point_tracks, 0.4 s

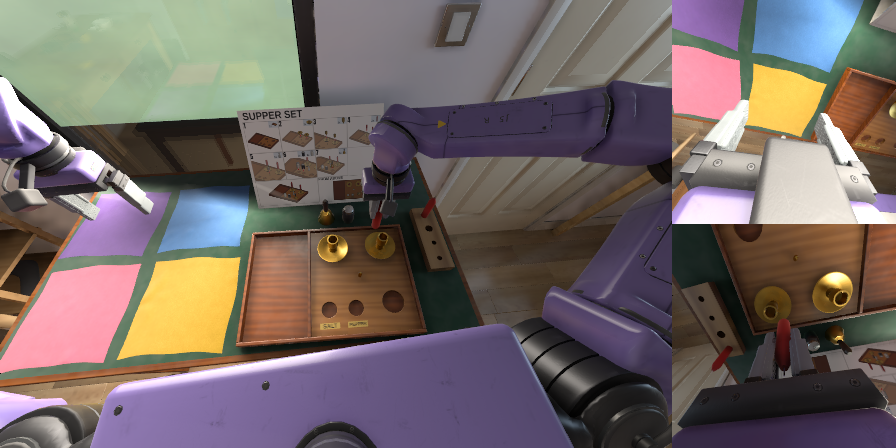R 103 -31 536, 1 53 85, -100 5 -1, 20. L -437 -31 449, 0 53 85, 99 -12 7, 94. Base. Head -8 58. Camera 630, 0 -53 -85
0: (387.2, 174.4, 0.434)
1: (386.3, 209.8, 0.536)
2: (369.7, 210.5, 0.536)
10: (53.2, 162.1, 0.347)
11: (146.9, 204.5, 0.453)
12: (86.5, 210.9, 0.445)
base: (0.000, 0.000, 0.000)
head: (-0.138, 1.011)

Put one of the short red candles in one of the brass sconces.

0: (341.4, 183.6, 0.430)
1: (344.4, 217.5, 0.532)
2: (336.0, 218.0, 0.532)
10: (53.1, 162.1, 0.347)
11: (146.8, 204.5, 0.453)
12: (86.5, 210.9, 0.445)
